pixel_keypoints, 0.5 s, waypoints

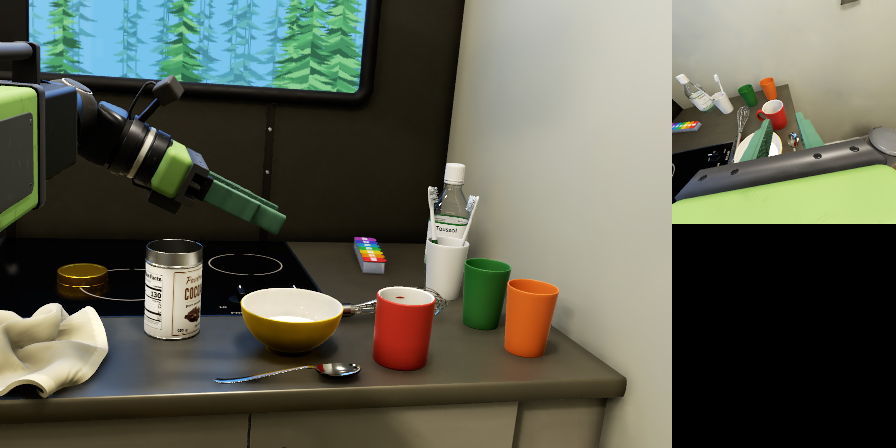R -80 -9 911, 84 43 33, 25 24 -94, 41. Camera 416, 8 -97 -23

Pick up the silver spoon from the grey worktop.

R338577532422623530430649532
